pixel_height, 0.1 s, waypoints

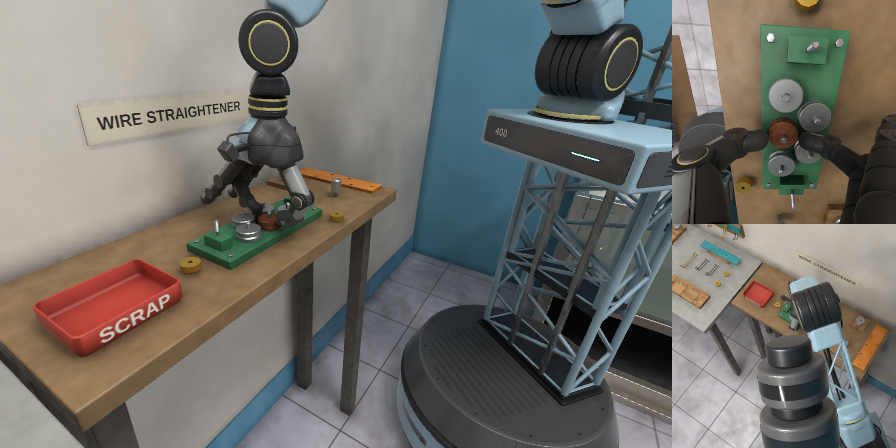R -108 272 582, -3 100 2, -85 -4 53, 37, tips 0 -31 158, 30 124 158, 0 29 160, -30 118 163. Camera 307, 2 43 90, 100 -4 0

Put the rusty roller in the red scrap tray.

R268216036500500499499t500502500i500502498m500499500r500506495
